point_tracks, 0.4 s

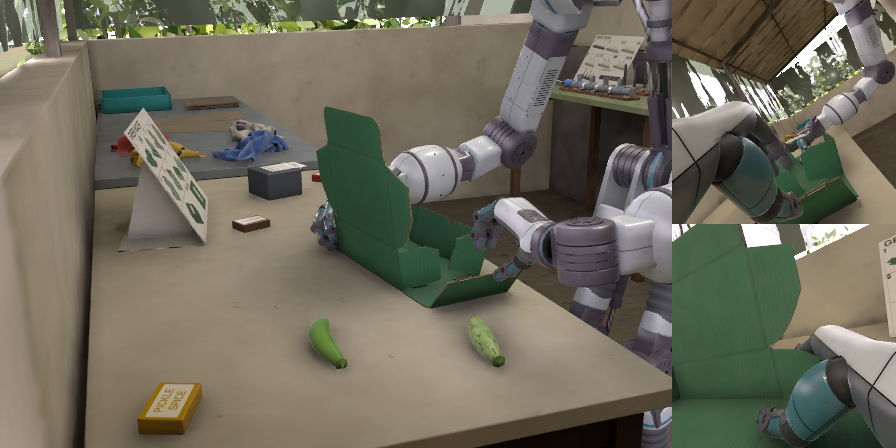R 26 40 1610, 13 75 -65, -86 -24 -45, 46, tips 38 30 152, 30 100 155, 6 94 155. L 266 48 1252, -27 51 82, 31 85 -42, 36, tips 21 -22 155, 30 -79 155, 6 -78 154. Base. Camera 1285, -3 -96 -28
0: (339.6, 201.0, 1.688)
1: (360.0, 244.9, 1.625)
2: (334.0, 238.0, 1.595)
3: (0.038, 0.030, 0.152)
4: (0.030, 0.100, 0.155)
5: (0.006, 0.094, 0.155)
10: (527.2, 215.1, 1.153)
11: (499.6, 266.3, 1.240)
12: (486.3, 237.4, 1.264)
13: (0.021, -0.022, 0.155)
14: (0.030, -0.079, 0.155)
15: (0.006, -0.078, 0.154)
base: (0.000, 0.000, 0.000)

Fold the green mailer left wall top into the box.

0: (340.9, 206.1, 1.686)
1: (362.0, 251.2, 1.626)
2: (333.1, 243.1, 1.592)
3: (0.022, 0.022, 0.154)
10: (549.0, 264.8, 1.118)
11: (512.5, 300.7, 1.217)
12: (503.8, 276.6, 1.229)
13: (0.021, -0.037, 0.153)
15: (0.005, -0.079, 0.155)
